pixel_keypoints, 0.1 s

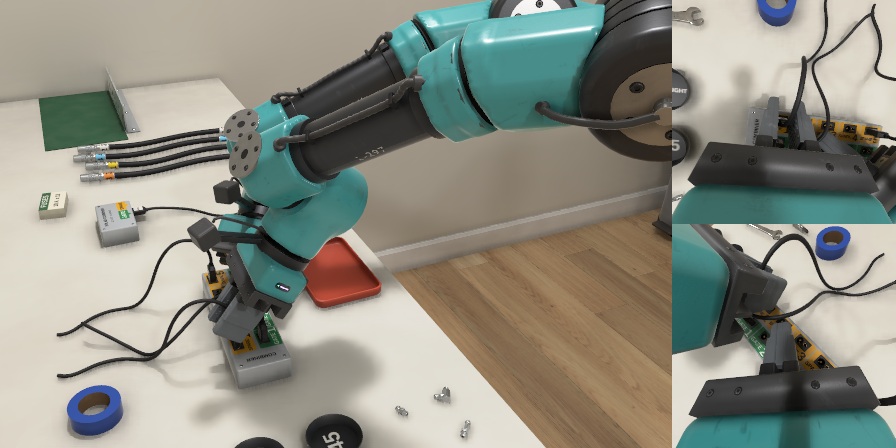R -123 92 832, -22 87 -45, -97 -14 20, 0. L -124 114 768, -57 79 21, -36 -47 81, 16. Camera 551, 1 -87 -50

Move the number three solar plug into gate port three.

R429504506414629508396625509 L449509491390623483394638499
